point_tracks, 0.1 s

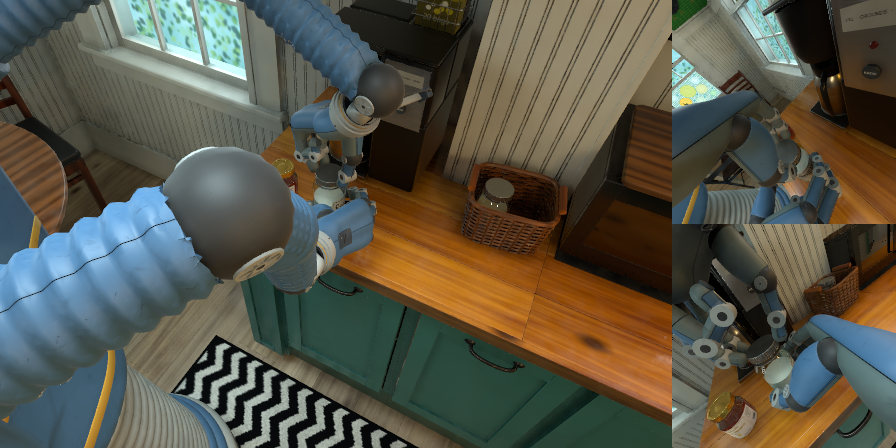R -14 -48 1057, -26 -28 92, 96 -20 21, 67, tips 27 27 198, 42 120 200, 11 120 199, -19 69 90. L -13 -120 984, -3 66 76, 64 59 -49, 56, tips 27 -32 198, 42 -114 200, 11 -114 199, -18 -69 90. Camera 1768, 3 -65 -76
0: (343.4, 216.1, 0.946)
1: (311.2, 206.1, 1.048)
2: (346.5, 199.2, 1.066)
3: (0.027, 0.027, 0.198)
4: (0.042, 0.120, 0.200)
5: (0.011, 0.120, 0.199)
6: (-0.019, 0.069, 0.090)
10: (329.8, 123.0, 0.893)
11: (340.1, 177.4, 0.965)
12: (318.0, 159.0, 1.003)
13: (0.027, -0.032, 0.198)
14: (0.042, -0.114, 0.200)
15: (0.011, -0.114, 0.199)
16: (-0.018, -0.069, 0.090)

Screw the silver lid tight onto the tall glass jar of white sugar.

0: (343.2, 216.0, 0.945)
1: (314.0, 205.3, 1.048)
2: (343.4, 199.6, 1.063)
3: (0.030, 0.058, 0.192)
4: (0.041, 0.103, 0.197)
5: (0.011, 0.106, 0.196)
10: (329.7, 124.0, 0.894)
11: (331.0, 178.4, 0.966)
12: (326.6, 159.5, 1.005)
13: (0.028, -0.041, 0.196)
14: (0.042, -0.110, 0.199)
15: (0.011, -0.110, 0.198)
16: (-0.018, -0.069, 0.091)
